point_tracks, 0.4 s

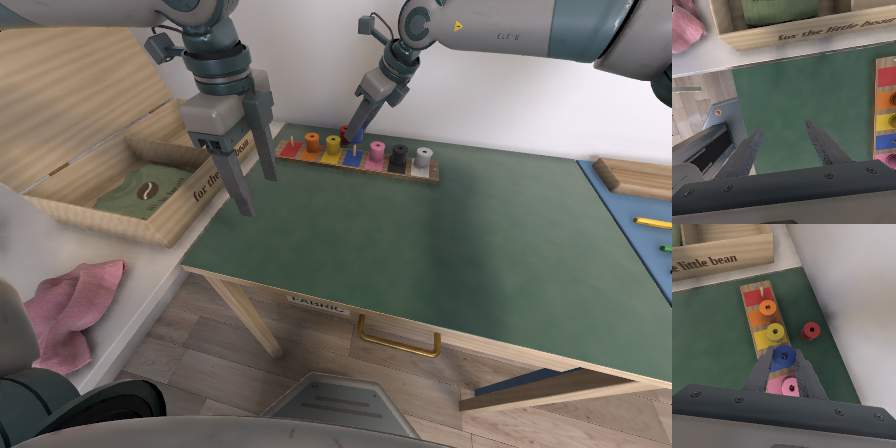R 48 -230 603, -36 35 86, 63 -59 51, 36. L -130 -57 416, 0 65 76, 24 -74 63, 80. Base. Camera 1192, 0 -65 -76
0: (379.5, 90.1, 0.500)
1: (347.5, 134.7, 0.589)
2: (360.8, 125.6, 0.618)
10: (237.5, 121.4, 0.325)
11: (270.9, 171.6, 0.448)
12: (244.9, 210.1, 0.385)
base: (0.000, 0.000, 0.000)

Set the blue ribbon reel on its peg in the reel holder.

0: (378.5, 97.1, 0.511)
1: (347.7, 139.5, 0.602)
2: (359.9, 131.0, 0.628)
10: (237.6, 121.5, 0.325)
11: (270.9, 171.6, 0.448)
12: (244.9, 210.1, 0.385)
